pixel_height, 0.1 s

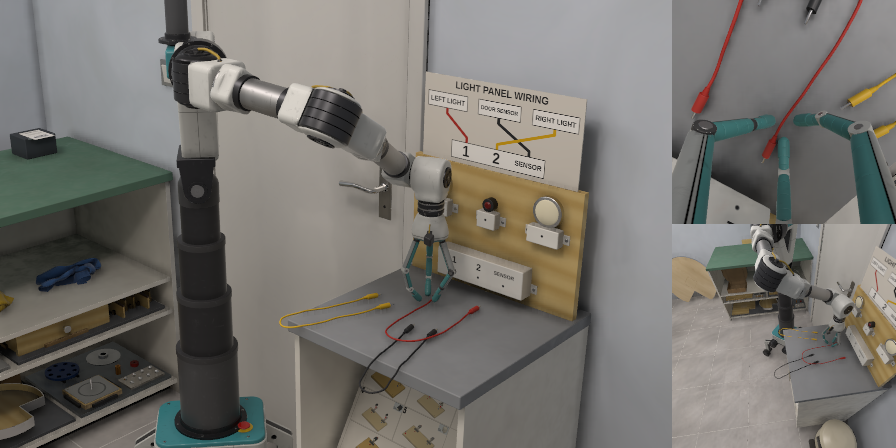R 211 904 1927, 0 100 0, -80 0 61, 26, tips 0 -19 199, 17 10 199, -16 9 199. Base. Camera 927, 0 35 94, 100 0 0

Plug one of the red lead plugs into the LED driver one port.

R428287039500500500499t500500500i499499500m500500500 B500500500
